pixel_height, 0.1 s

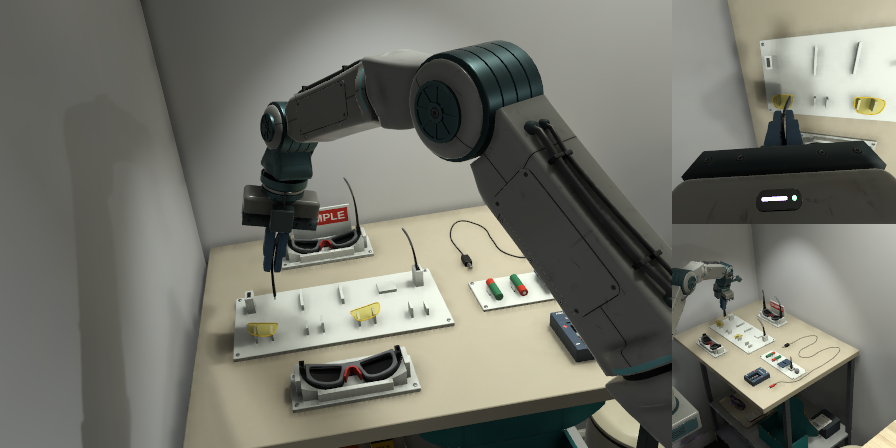R -154 484 812, -27 96 -3, 95 27 15, 5. Camera 621, -5 46 88, 99 11 0

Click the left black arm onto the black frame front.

R278278139500499497495
